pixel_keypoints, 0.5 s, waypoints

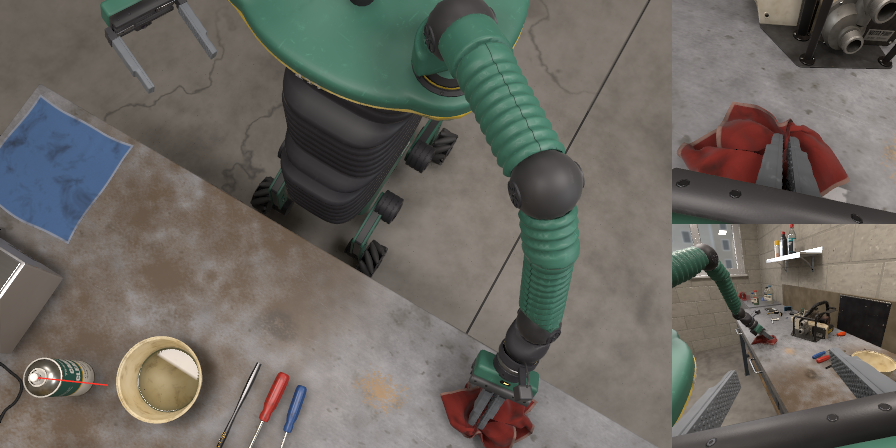R -258 -260 1116, 57 82 2, -77 54 -32, 110. L 267 366 1270, -26 78 57, -92 -38 9, 7. Camera 2240, 0 -23 -97

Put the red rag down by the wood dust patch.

R302175500 L610685509575735512587747512
